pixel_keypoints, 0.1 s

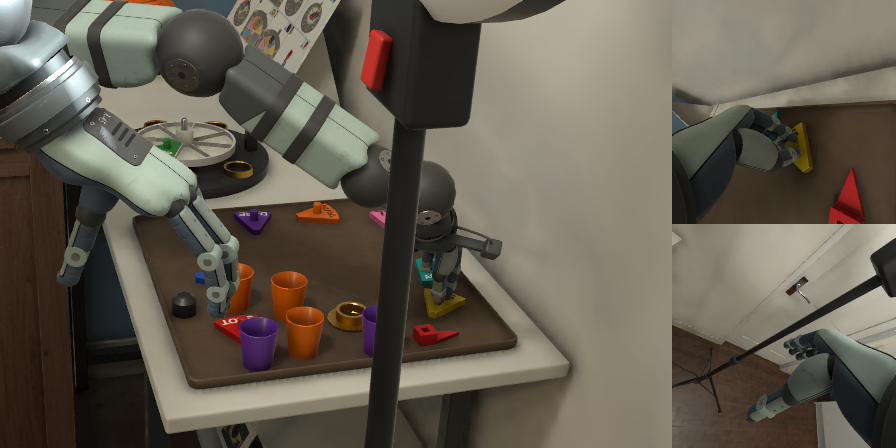R -121 35 707, -6 89 44, 99 10 -6, 81, tips 13 -10 103, 18 89 104, 3 90 105, -11 90 102. L 131 87 1383, -6 90 44, -33 40 -86, 4, tips 13 -32 104, 20 -48 105, 4 -48 105, -8 -34 52. Base. Camera 707, 6 -90 -44

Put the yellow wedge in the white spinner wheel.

R308317500 L613472500601605501605596498t502488495i498508497m500506497r500500498 B500500500
